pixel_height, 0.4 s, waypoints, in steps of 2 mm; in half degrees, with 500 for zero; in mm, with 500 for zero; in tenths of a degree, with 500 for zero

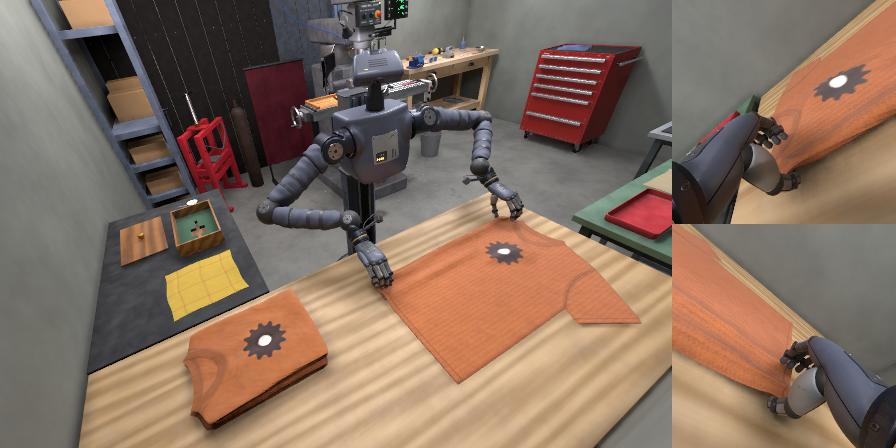R 81 747 691, 17 94 -30, 45 -35 -82, 54, tips 15 12 125, 21 82 125, 4 81 126, -13 82 122, -28 84 109. L 602 746 981, 17 94 -30, -45 34 82, 55, tips 15 -12 124, 21 -82 125, 4 -82 125, -13 -82 122, -27 -84 109. Base. Camera 1576, -6 59 81, 100 10 0

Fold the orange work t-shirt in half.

R380267437507499504501t500500500i500499500m500500500r500500500l500501501 L505205438505499503501t500500500i500501500m500500500r500500500l500500500 B500500500
